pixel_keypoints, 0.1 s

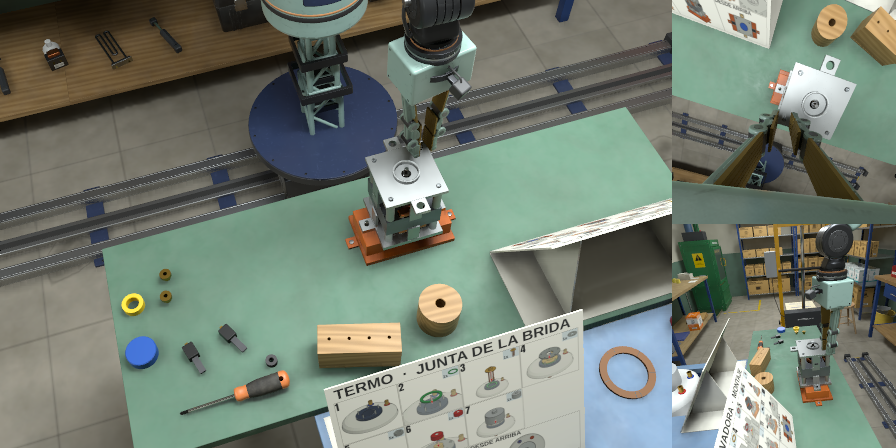R 159 -155 1350, 3 53 85, -88 41 -23, 23. Base. Camera 1286, -3 -53 -85

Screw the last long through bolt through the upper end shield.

R590297486596356487573372486 B500500500
